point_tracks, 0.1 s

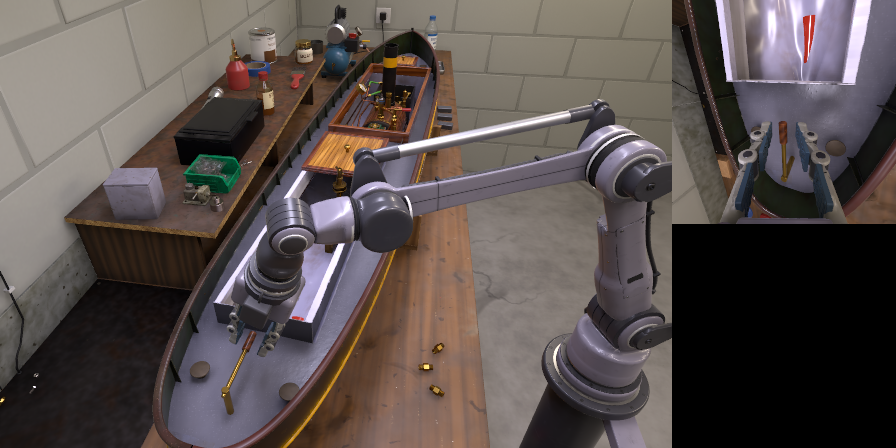R -120 162 657, -30 67 68, 91 42 -2, 32. Camera 1588, 0 -80 -59
0: (267.5, 287.9, 0.576)
1: (234.5, 328.6, 0.658)
2: (267.2, 344.0, 0.657)

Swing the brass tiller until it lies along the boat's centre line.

0: (267.7, 287.2, 0.574)
1: (233.6, 327.7, 0.656)
2: (268.4, 344.1, 0.655)
